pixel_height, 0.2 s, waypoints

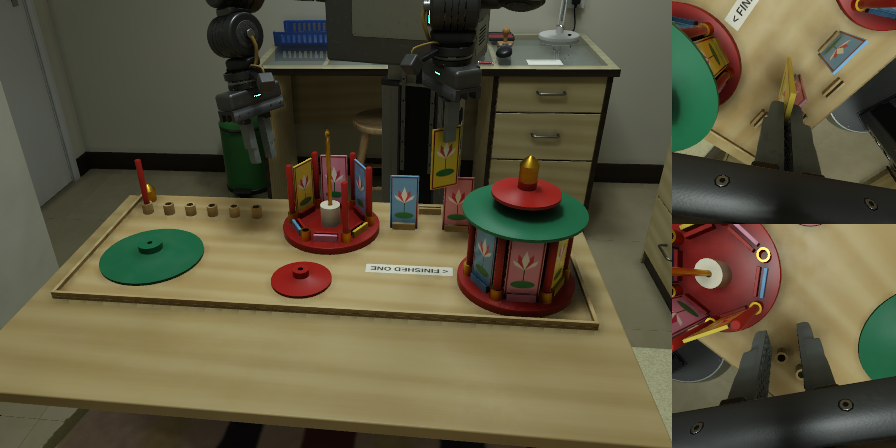R -148 422 1011, 14 98 -14, -69 0 -72, 24. L 176 376 965, 0 100 0, -35 0 94, 3. Base. Camera 595, -2 49 87, 100 4 0

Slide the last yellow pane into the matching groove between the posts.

R232152168500500500500 L418122241500480501497 B500500500
